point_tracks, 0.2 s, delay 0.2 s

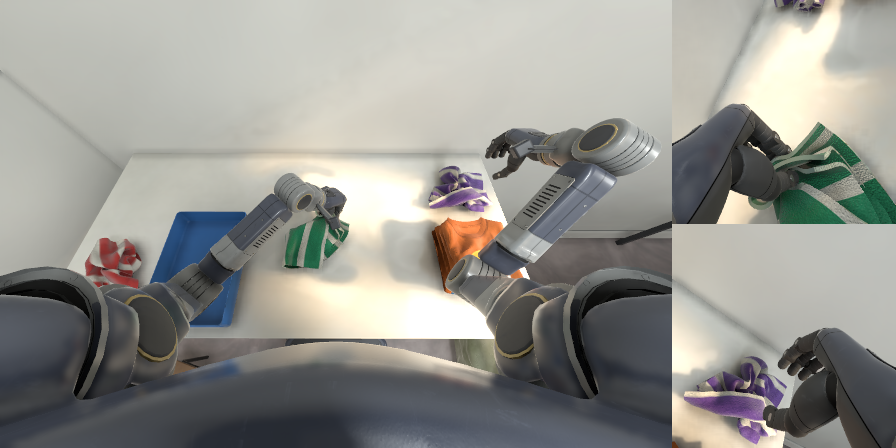R 404 -152 570, 0 33 94, 1 -94 33, 47, tips 15 16 124, 21 77 126, 4 77 125, -12 78 122, -27 80 109. L -7 -22 707, -4 50 86, -71 60 -38, 6, tips 12 -30 125, 20 -49 125, 3 -52 127, -13 -47 122, -27 -49 109. Base. Head 0 62. Camera 666, 0 -47 -88
0: (532.8, 128.9, 0.457)
1: (496.7, 174.7, 0.559)
2: (490.7, 152.4, 0.581)
3: (0.015, 0.016, 0.124)
4: (0.021, 0.077, 0.126)
5: (0.004, 0.077, 0.125)
6: (-0.012, 0.078, 0.122)
7: (-0.027, 0.080, 0.109)
10: (333.8, 192.4, 0.603)
11: (329.7, 218.4, 0.702)
12: (335.5, 213.6, 0.712)
13: (0.012, -0.030, 0.125)
14: (0.020, -0.049, 0.125)
15: (0.003, -0.052, 0.127)
16: (-0.013, -0.047, 0.122)
17: (-0.027, -0.049, 0.109)
base: (0.000, 0.000, 0.000)
head: (-0.001, 1.081)

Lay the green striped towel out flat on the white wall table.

0: (533.1, 129.0, 0.457)
1: (496.8, 174.7, 0.559)
2: (490.9, 152.5, 0.581)
3: (0.015, 0.015, 0.125)
5: (0.004, 0.076, 0.125)
6: (-0.012, 0.077, 0.121)
10: (338.9, 191.1, 0.621)
11: (334.5, 216.3, 0.720)
12: (338.9, 212.7, 0.728)
13: (0.016, -0.050, 0.119)
14: (0.020, -0.040, 0.121)
15: (0.005, -0.046, 0.123)
16: (-0.013, -0.046, 0.122)
